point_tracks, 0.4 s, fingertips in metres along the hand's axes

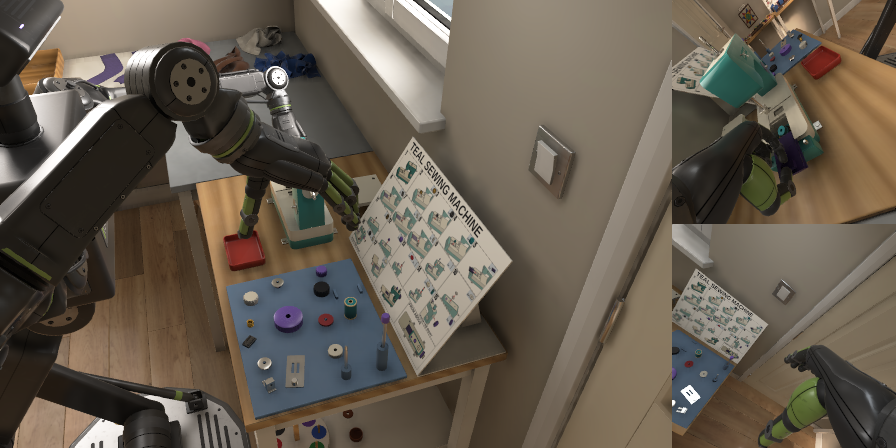R -47 -6 659, 1 77 64, 96 -20 22, 96, tips 15 -12 123, 21 106 124, 4 106 125, -13 107 122, -28 104 102. L -134 -163 1546, 3 75 66, -38 -60 70, 2, tips 18 -33 108, 20 -54 109, 7 -46 62, -11 -43 56, -22 -42 51. Base. Camera 930, -1 -77 -64
0: (288.0, 128.0, 0.582)
1: (245.3, 228.2, 0.646)
2: (342.3, 208.6, 0.672)
3 thumb: (0.015, -0.012, 0.123)
4 index: (0.021, 0.106, 0.124)
5 middle: (0.004, 0.106, 0.125)
6 ring: (-0.013, 0.107, 0.122)
7 little: (-0.028, 0.104, 0.102)
10: (282.0, 125.0, 1.467)
11: (284.7, 161.0, 1.554)
12: (287.3, 165.4, 1.538)
13 thumb: (0.018, -0.033, 0.108)
14 index: (0.020, -0.054, 0.109)
15 middle: (0.007, -0.046, 0.062)
16 ring: (-0.011, -0.043, 0.056)
17 little: (-0.022, -0.042, 0.051)
base: (0.000, 0.000, 0.000)

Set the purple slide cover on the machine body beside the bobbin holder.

0: (288.1, 128.1, 0.582)
1: (245.4, 228.2, 0.646)
2: (342.4, 208.6, 0.672)
10: (281.9, 125.0, 1.467)
11: (284.0, 160.0, 1.558)
12: (287.9, 166.4, 1.534)
13 thumb: (0.018, -0.026, 0.107)
14 index: (0.018, -0.066, 0.107)
15 middle: (0.007, -0.045, 0.067)
16 ring: (-0.011, -0.041, 0.060)
17 little: (-0.022, -0.040, 0.055)
